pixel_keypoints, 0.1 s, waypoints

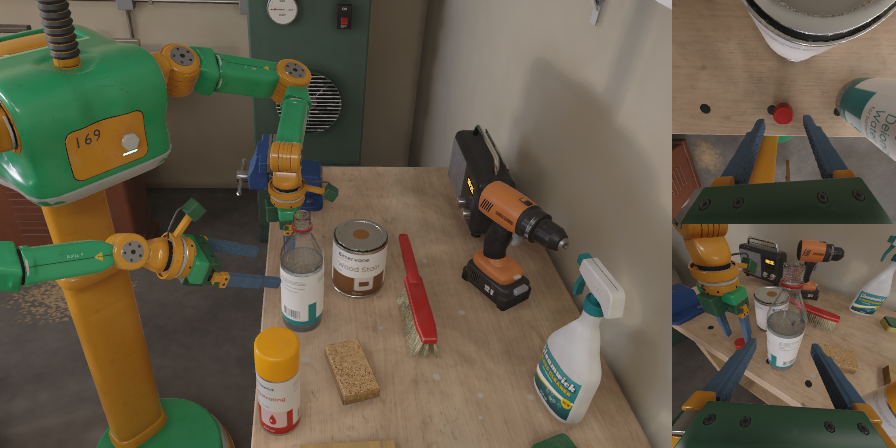R -125 71 952, 76 14 64, 49 52 -70, 80. L -94 65 1144, -3 81 59, 16 59 -79, 56. Camera 1665, 3 -80 -59

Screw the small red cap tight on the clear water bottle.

R385555530435541526459591528 L453497522456585521453549520
